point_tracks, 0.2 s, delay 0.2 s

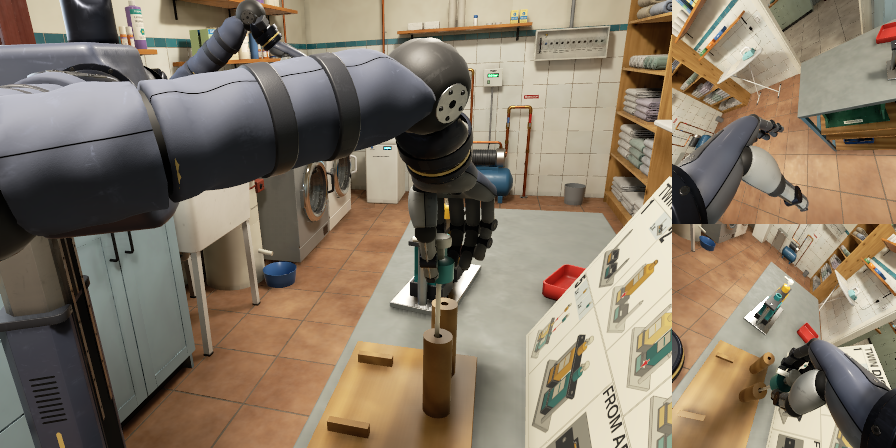R 112 43 532, 5 95 32, 46 -30 83, 25, tips 15 27 124, 21 67 125, 4 68 125, -13 62 121, -28 64 110. L -97 -340 1249, 5 94 32, -98 11 -18, 96, tips 15 12 123, 21 -106 124, 4 -106 125, -13 -107 122, -28 -104 102. Base. Camera 425, -5 -94 -32
0: (438.1, 155.1, 0.494)
1: (429.7, 269.5, 0.513)
2: (441.3, 254.5, 0.551)
3: (0.015, 0.027, 0.124)
4: (0.021, 0.067, 0.125)
5: (0.004, 0.068, 0.125)
6: (-0.013, 0.062, 0.121)
7: (-0.028, 0.064, 0.110)
10: (294.7, 44.4, 1.210)
11: (276.1, 94.6, 1.239)
12: (319.9, 91.8, 1.260)
13: (0.015, 0.012, 0.123)
14: (0.021, -0.106, 0.124)
15: (0.004, -0.106, 0.125)
16: (-0.013, -0.107, 0.122)
17: (-0.028, -0.104, 0.102)
base: (0.000, 0.000, 0.000)

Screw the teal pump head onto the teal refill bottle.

0: (439.3, 113.9, 0.480)
1: (432.4, 230.9, 0.505)
2: (440.4, 222.2, 0.531)
3: (0.015, 0.036, 0.122)
4: (0.021, 0.061, 0.124)
5: (0.004, 0.063, 0.124)
